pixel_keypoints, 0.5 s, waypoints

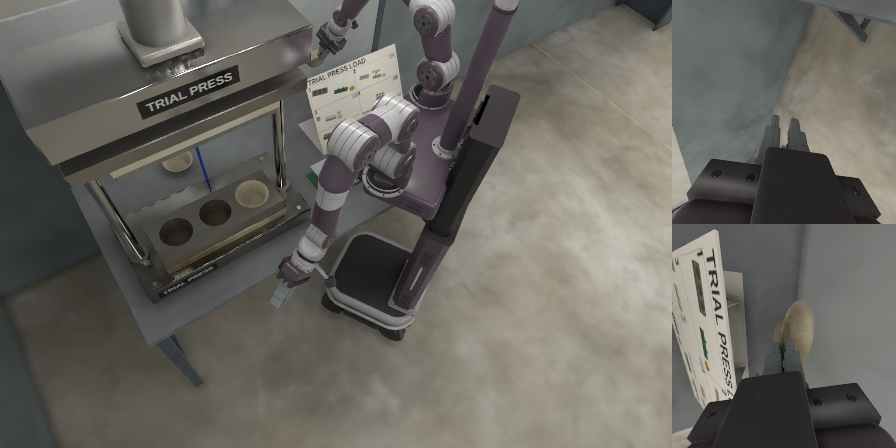R -50 -630 1691, -35 24 90, -67 -74 -7, 7. L -151 202 1203, -51 80 30, 41 -7 91, 15. Base. Camera 2209, 7 -52 -85

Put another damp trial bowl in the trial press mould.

R483240439468273438465268436 L464560500445611500439616500 B500500500
